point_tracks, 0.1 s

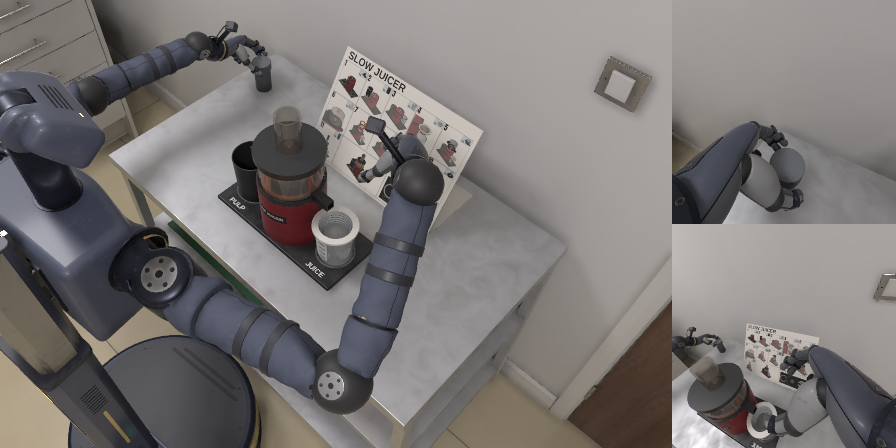R 75 -110 1108, -51 13 85, 62 -63 47, 69, tips 15 5 124, 24 89 125, 6 89 125, -10 40 66, -21 39 60. L -217 -460 1777, 66 46 59, -2 80 -60, 65, tips 15 -7 124, 24 -88 126, 6 -86 125, -10 -40 66, -22 -39 59. Base. Camera 1245, 1 -60 -80
0: (419.1, 145.6, 1.006)
1: (362.2, 176.5, 1.087)
2: (391.1, 147.4, 1.129)
3: (0.015, 0.005, 0.124)
4: (0.024, 0.089, 0.125)
5: (0.006, 0.089, 0.125)
6: (-0.010, 0.040, 0.066)
7: (-0.021, 0.039, 0.060)
10: (227.4, 35.5, 1.707)
11: (258.0, 71.9, 1.752)
12: (260.7, 52.8, 1.803)
13: (0.015, -0.007, 0.124)
14: (0.024, -0.088, 0.126)
15: (0.006, -0.086, 0.125)
16: (-0.010, -0.040, 0.066)
17: (-0.022, -0.039, 0.059)
base: (0.000, 0.000, 0.000)

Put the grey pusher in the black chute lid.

0: (419.0, 145.6, 1.006)
1: (362.1, 176.4, 1.087)
2: (391.0, 147.5, 1.129)
3: (0.014, 0.006, 0.124)
5: (0.007, 0.089, 0.125)
10: (227.9, 36.2, 1.709)
11: (258.6, 71.7, 1.756)
12: (261.0, 54.2, 1.803)
13: (0.015, -0.011, 0.124)
14: (0.024, -0.084, 0.126)
15: (0.006, -0.081, 0.125)
17: (-0.021, -0.039, 0.059)
